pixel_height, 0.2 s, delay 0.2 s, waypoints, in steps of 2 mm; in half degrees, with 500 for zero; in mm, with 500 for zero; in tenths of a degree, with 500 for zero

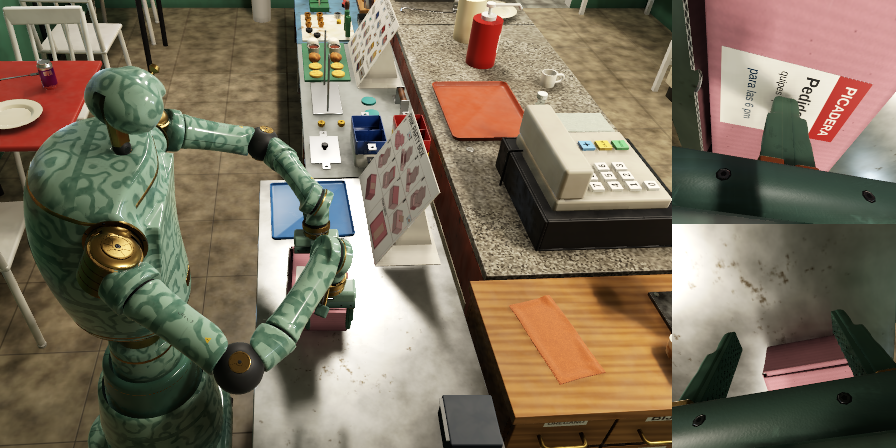R 15 1067 890, -1 100 -1, -100 -1 -4, 80. L -16 1137 1113, 2 98 -22, 100 -1 4, 0. Base. Camera 2045, 2 66 76, 100 -3 0

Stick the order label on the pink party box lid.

R327321489500500499500 L305271455500500500500 B500500500
